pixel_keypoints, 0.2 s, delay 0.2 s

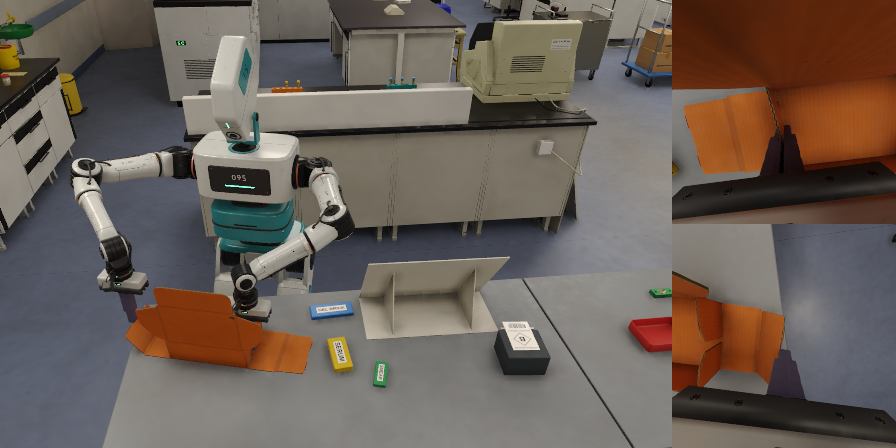R -619 284 1545, -2 83 55, -99 -11 12, 0. L -254 363 1528, 0 84 54, -99 -8 12, 3. Base. Camera 1164, 1 -83 -55

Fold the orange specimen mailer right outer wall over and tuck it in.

R304595497315641496309640497 L413638506414681505418681506 B500500500
